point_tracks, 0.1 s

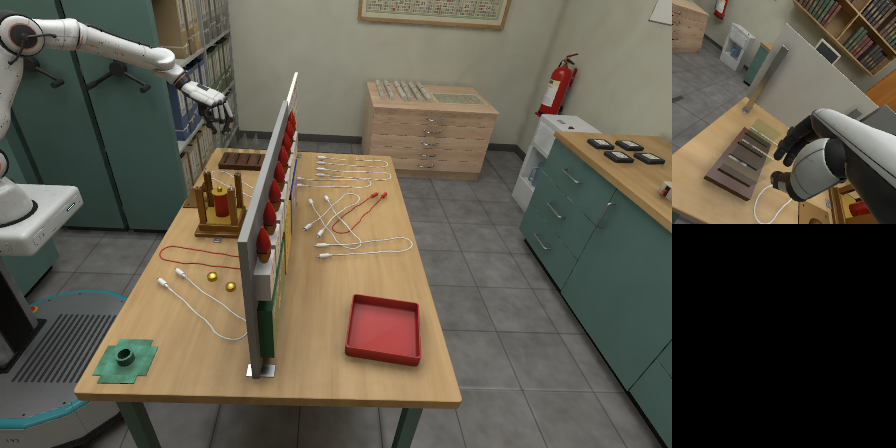R -454 -369 1507, 8 83 55, 100 -5 -6, 18, tips 22 46 177, 34 86 178, 9 87 178, -14 57 94, -30 55 85. Base. Camera 753, 6 -82 -57
0: (210.3, 96.9, 1.441)
1: (213.3, 128.4, 1.508)
2: (223.0, 127.8, 1.506)
3: (0.022, 0.046, 0.177)
4: (0.034, 0.086, 0.178)
5: (0.009, 0.087, 0.178)
6: (-0.014, 0.057, 0.094)
7: (-0.030, 0.055, 0.085)
base: (0.000, 0.000, 0.000)

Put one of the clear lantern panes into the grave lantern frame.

0: (210.3, 96.3, 1.476)
1: (213.7, 127.1, 1.544)
2: (223.1, 126.3, 1.542)
3: (0.022, 0.047, 0.177)
5: (0.010, 0.086, 0.178)
6: (-0.014, 0.058, 0.093)
